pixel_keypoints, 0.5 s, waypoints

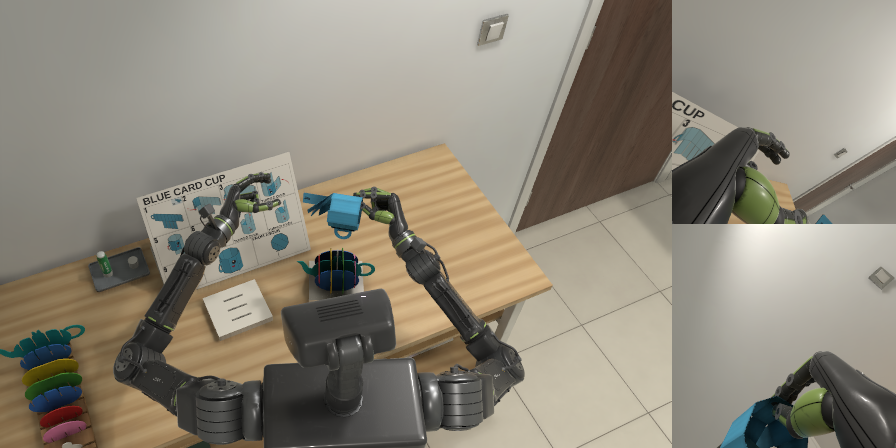R 53 -60 1663, -94 -31 12, 34 -90 27, 0, tips 15 41 124, 23 50 126, 7 51 125, -10 43 56, -22 42 51. L -160 -81 1700, 94 -26 24, 35 73 -58, 64, tips 15 -7 124, 24 -86 126, 7 -86 126, -10 -40 66, -21 -39 60. Base. Camera 1643, 3 -62 -79

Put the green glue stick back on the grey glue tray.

R570484500520466500523455500t508535480i495479490m497482489r500500500l500500500 L421480494473480495464448495t500500500i500500500m500500500r500500500l500500500 B500500500
